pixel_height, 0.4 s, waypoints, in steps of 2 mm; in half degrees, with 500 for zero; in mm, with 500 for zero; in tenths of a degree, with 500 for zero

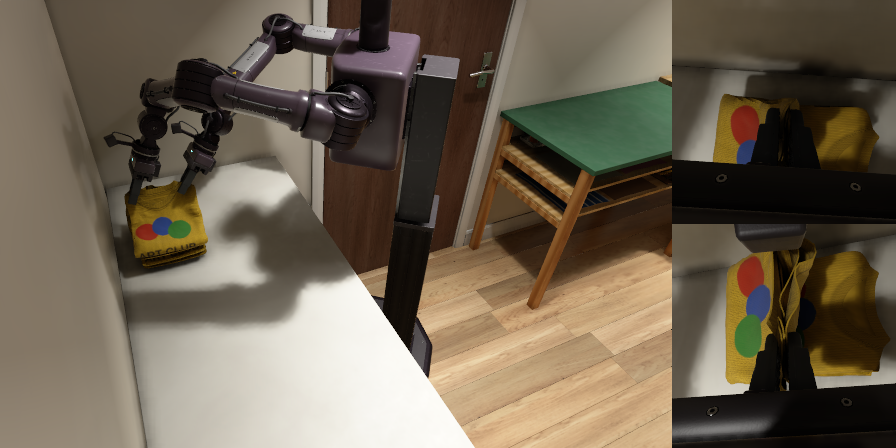R -397 777 1111, -48 78 -40, -43 18 89, 7. L -514 776 1056, -33 88 -34, -43 18 89, 8. Base. Camera 1753, 2 62 78, 100 -3 0

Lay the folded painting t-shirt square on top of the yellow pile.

R180190473498500499499 L133200474498500499498
